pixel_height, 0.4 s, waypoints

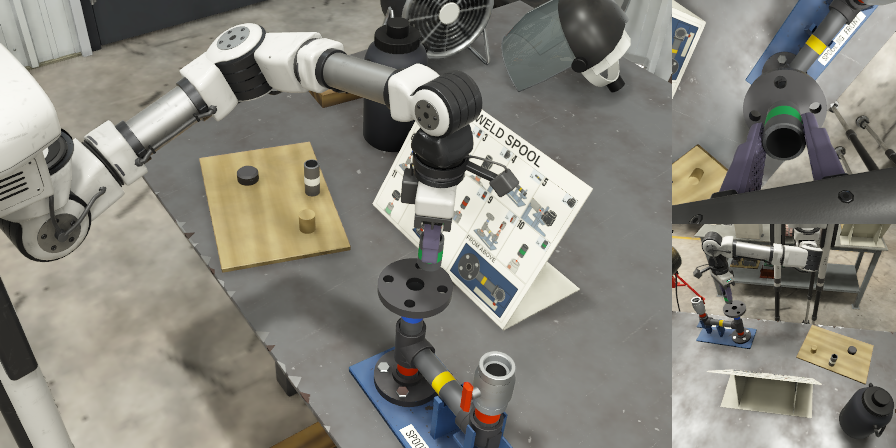R 125 731 795, -1 100 0, -18 0 -98, 32. Base. Camera 1045, 0 66 75, 100 1 0

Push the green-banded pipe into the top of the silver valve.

R490299337500500499468 B500500500
